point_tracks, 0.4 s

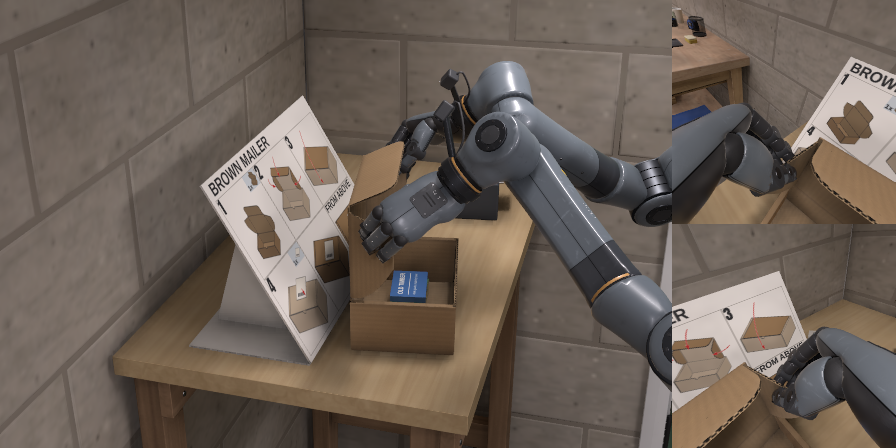R 90 -85 1563, -59 81 3, -38 -30 87, 0, tips 17 40 123, 24 55 124, 6 54 124, -13 53 121. L 55 15 1348, -38 44 81, 71 -42 56, 0, tips 17 -39 123, 24 -55 125, 6 -53 124, -13 -50 121. Base. Camera 773, -2 -91 -42
0: (435.8, 109.1, 1.560)
1: (394.1, 171.6, 1.554)
2: (388.7, 168.4, 1.572)
3: (0.017, 0.040, 0.123)
4: (0.024, 0.055, 0.124)
5: (0.006, 0.054, 0.124)
6: (-0.013, 0.053, 0.121)
10: (414.0, 194.0, 1.250)
11: (379.7, 231.1, 1.353)
12: (369.7, 237.3, 1.342)
13: (0.017, -0.039, 0.123)
14: (0.024, -0.055, 0.125)
15: (0.006, -0.053, 0.124)
16: (-0.013, -0.050, 0.121)
base: (0.000, 0.000, 0.000)

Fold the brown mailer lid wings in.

0: (456.3, 127.4, 1.553)
1: (403.6, 179.9, 1.537)
2: (399.0, 177.2, 1.556)
3: (0.019, 0.055, 0.117)
4: (0.023, 0.045, 0.121)
5: (0.006, 0.049, 0.122)
6: (-0.013, 0.052, 0.120)
10: (445.2, 206.8, 1.274)
11: (393.9, 229.8, 1.373)
12: (385.4, 236.8, 1.360)
13: (0.019, -0.055, 0.117)
14: (0.023, -0.044, 0.121)
15: (0.006, -0.049, 0.122)
16: (-0.013, -0.048, 0.120)
